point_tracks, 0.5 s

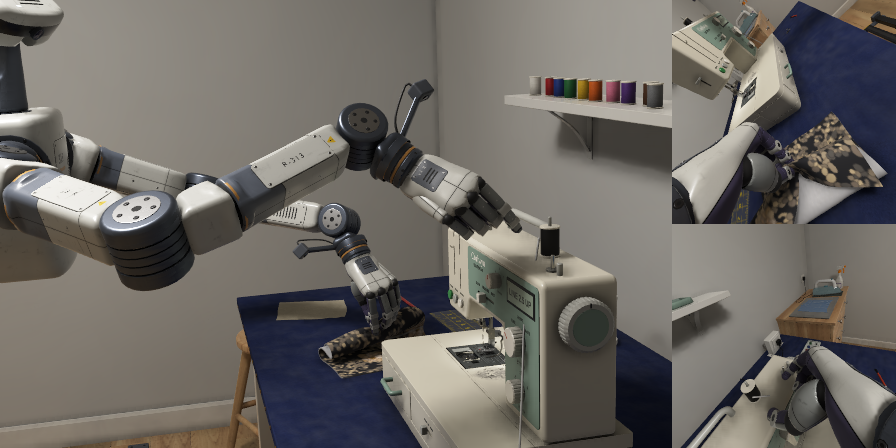R 221 -4 1158, 72 56 41, 38 17 -91, 29, tips 15 16 124, 15 77 125, 6 44 74, -10 40 66, -21 39 60. L 78 200 1682, 21 95 25, -43 -15 89, 0, tips 15 -40 125, 22 -53 126, 2 -49 124, -12 -47 121, -27 -49 109. Base. Camera 1342, -5 -98 -20
0: (439.4, 167.7, 1.109)
1: (489.4, 217.1, 1.180)
2: (509.7, 223.0, 1.136)
3: (0.015, 0.016, 0.124)
4: (0.015, 0.077, 0.125)
5: (0.006, 0.044, 0.074)
6: (-0.010, 0.040, 0.066)
7: (-0.021, 0.039, 0.060)
10: (362.9, 267.9, 1.651)
11: (372.7, 323.8, 1.691)
12: (377.5, 326.4, 1.673)
13: (0.015, -0.040, 0.125)
14: (0.022, -0.053, 0.126)
15: (0.002, -0.049, 0.124)
16: (-0.012, -0.047, 0.121)
17: (-0.027, -0.049, 0.109)
base: (0.000, 0.000, 0.000)

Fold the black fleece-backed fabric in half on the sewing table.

0: (439.4, 167.6, 1.109)
1: (489.3, 216.9, 1.180)
2: (509.7, 222.8, 1.136)
3: (0.014, 0.017, 0.124)
6: (-0.010, 0.040, 0.065)
10: (367.2, 285.8, 1.641)
11: (377.6, 341.5, 1.680)
12: (382.5, 344.2, 1.662)
13: (0.022, -0.082, 0.100)
14: (0.018, -0.027, 0.113)
15: (0.005, -0.039, 0.119)
16: (-0.012, -0.047, 0.122)
17: (-0.028, -0.049, 0.109)
